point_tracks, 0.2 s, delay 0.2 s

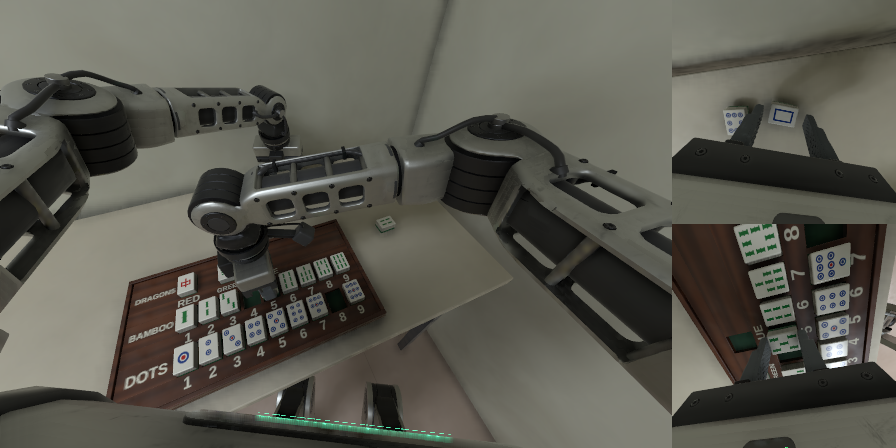R -129 109 417, 0 64 77, 37 71 -59, 39. L -142 -139 640, 0 50 87, 100 -1 1, 56. Base. Head 5 50. Camera 440, 0 -64 -77
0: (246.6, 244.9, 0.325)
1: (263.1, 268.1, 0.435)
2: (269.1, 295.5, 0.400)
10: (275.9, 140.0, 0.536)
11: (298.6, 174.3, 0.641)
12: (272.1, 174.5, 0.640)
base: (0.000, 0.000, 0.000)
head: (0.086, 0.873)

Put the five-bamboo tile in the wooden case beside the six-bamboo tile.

0: (249.3, 250.3, 0.336)
1: (265.2, 273.6, 0.442)
2: (270.2, 296.4, 0.413)
10: (277.0, 145.2, 0.547)
11: (299.2, 178.0, 0.651)
12: (273.0, 178.4, 0.650)
head: (0.085, 0.871)
